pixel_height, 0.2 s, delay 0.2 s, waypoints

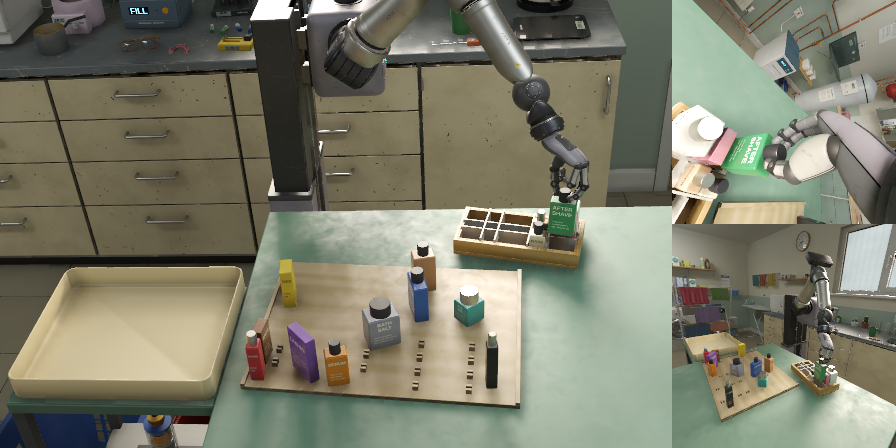R 359 939 1411, -16 97 -20, 80 0 -60, 17, tips 13 23 104, 20 53 106, 5 53 105, -8 34 52. Base. Camera 1102, -5 57 82, 100 8 0

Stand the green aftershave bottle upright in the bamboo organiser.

R564200143500500500485t500504499i500497499m500497499r500500501 B499500500
